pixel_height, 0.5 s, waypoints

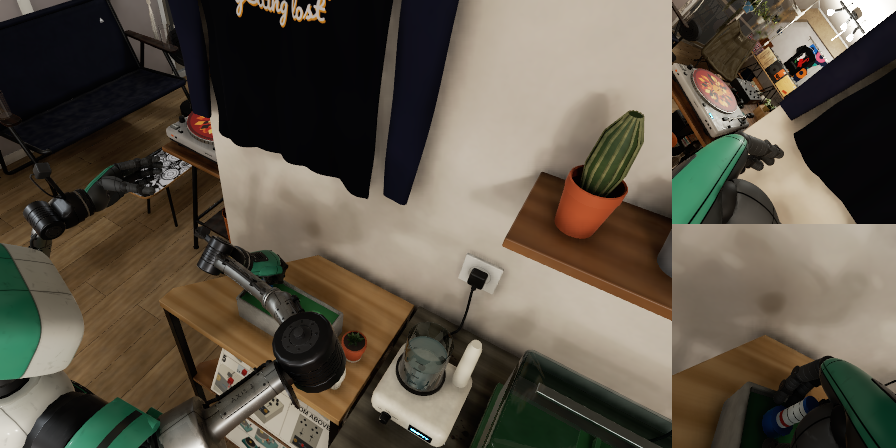R -131 897 706, 6 100 2, 76 -6 65, 35, tips 16 22 124, 24 72 125, 7 72 125, -10 41 62, -21 39 57. L -371 648 795, 98 -1 19, 19 -9 -98, 96, tips 15 12 123, 21 -106 124, 4 -106 125, -13 -107 122, -28 -104 102. Base. Camera 989, 3 70 71, 100 -4 0

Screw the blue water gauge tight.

R265282096501386502501t500500500i500500500m500501500r500500504l501500502 L151174342500500500500 B500500499
